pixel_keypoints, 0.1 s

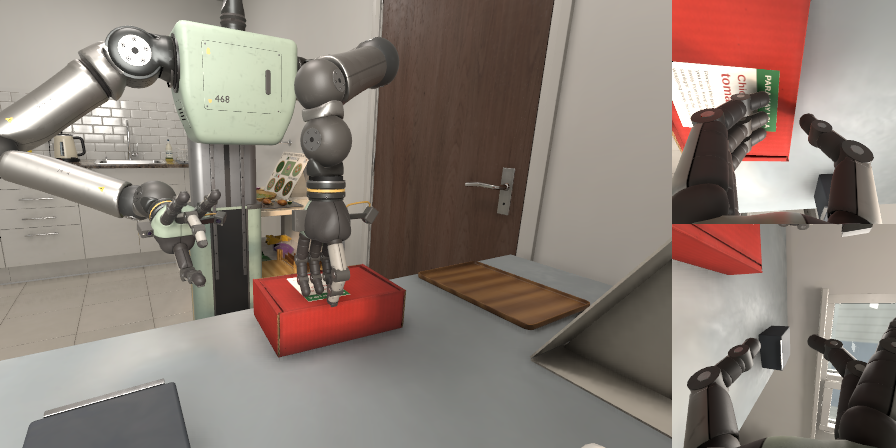R -214 55 563, 62 44 -65, 20 -89 -41, 52, tips 0 -36 145, 23 103 129, 0 34 147, -23 103 129. L -17 105 578, -1 98 18, 44 16 -88, 33, tips 0 26 145, 23 -24 146, 0 -25 146, -23 -27 147. Base. Camera 1146, 3 -97 -22

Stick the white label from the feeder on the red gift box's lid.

R338500500362581501364519498t500500500i500500500m500500500r500500500 L493492478501613480487597474t500500500i500500500m500500500r500508499 B500500500
